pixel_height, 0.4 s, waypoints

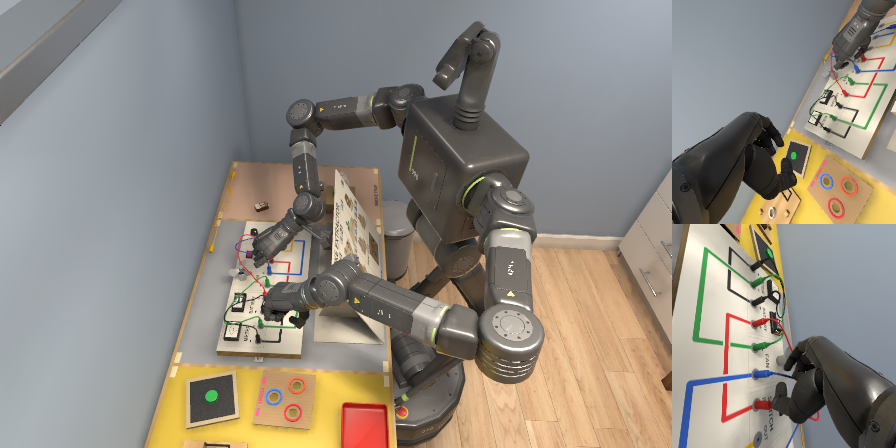R -174 1048 893, -39 90 20, -62 -9 -78, 9, tips 18 30 108, 18 64 108, 6 43 75, -10 40 65, -21 39 59. L -83 867 570, -15 98 -13, 86 7 -50, 9, tips 18 -30 106, 18 -64 108, 6 -44 74, -10 -40 66, -21 -39 59. Base. Camera 1118, 2 70 71, 100 -4 0

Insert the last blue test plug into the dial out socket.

R260236148474487456499t500500498i500500500m500500499r500501502l500500501 L283319250500500500501t500500500i500500500m500500501r500500500l500500500 B500500500
